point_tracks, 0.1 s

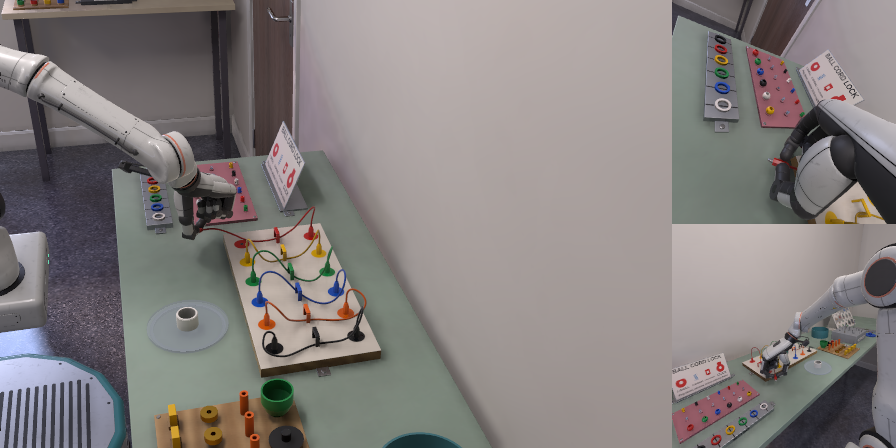R -305 19 1749, -5 84 54, 37 -48 79, 0, tips 25 52 154, 27 79 157, 10 63 90, -14 59 80, -31 59 72. Base. Camera 1002, 4 -85 -53
0: (196.3, 185.1, 1.685)
1: (196.5, 233.9, 1.741)
2: (201.0, 229.5, 1.757)
3: (0.025, 0.052, 0.154)
4: (0.027, 0.079, 0.157)
5: (0.010, 0.063, 0.090)
6: (-0.014, 0.059, 0.080)
7: (-0.031, 0.059, 0.072)
base: (0.000, 0.000, 0.000)

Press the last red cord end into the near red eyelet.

0: (196.0, 178.3, 1.693)
1: (202.7, 229.0, 1.741)
2: (208.8, 225.1, 1.755)
3: (0.026, 0.066, 0.147)
4: (0.029, 0.065, 0.149)
5: (0.010, 0.064, 0.090)
6: (-0.015, 0.061, 0.079)
